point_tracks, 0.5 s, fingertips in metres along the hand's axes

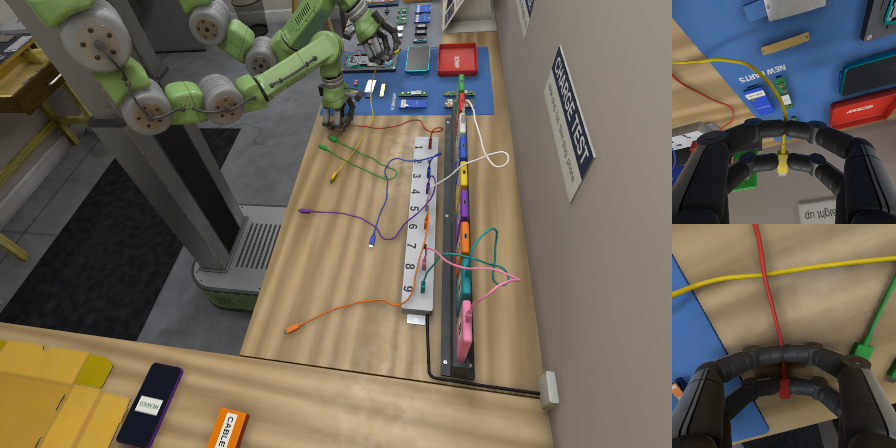R 18 -305 1203, 17 61 77, -48 74 -48, 0, tips 18 -5 129, 18 5 129, -18 12 129, -18 -12 129. L 164 -494 1145, 65 57 50, 42 -82 39, 0, tips 18 6 130, 18 -5 131, -18 -13 129, -18 11 130. Base. Camera 756, -14 -61 -78
0: (334.5, 91.3, 1.111)
1: (342.4, 123.1, 1.208)
2: (339.4, 127.1, 1.199)
3 thumb: (0.018, -0.005, 0.129)
4 index: (0.018, 0.005, 0.129)
5 middle: (-0.018, 0.012, 0.129)
6 ring: (-0.018, -0.012, 0.129)
10: (365.6, 22.7, 1.086)
11: (391.7, 54.0, 1.149)
12: (389.3, 58.4, 1.141)
13 thumb: (0.018, 0.006, 0.130)
14 index: (0.018, -0.005, 0.131)
15 middle: (-0.018, -0.013, 0.129)
16 ring: (-0.018, 0.011, 0.130)
base: (0.000, 0.000, 0.000)

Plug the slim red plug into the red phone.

0: (333.7, 79.4, 1.077)
1: (343.8, 113.1, 1.172)
2: (340.8, 117.1, 1.163)
3 thumb: (0.018, 0.015, 0.112)
4 index: (0.018, -0.026, 0.101)
5 middle: (-0.018, -0.019, 0.104)
6 ring: (-0.018, 0.019, 0.103)
13 thumb: (0.018, -0.015, 0.111)
14 index: (0.018, 0.027, 0.099)
15 middle: (-0.018, 0.018, 0.104)
16 ring: (-0.018, -0.020, 0.103)
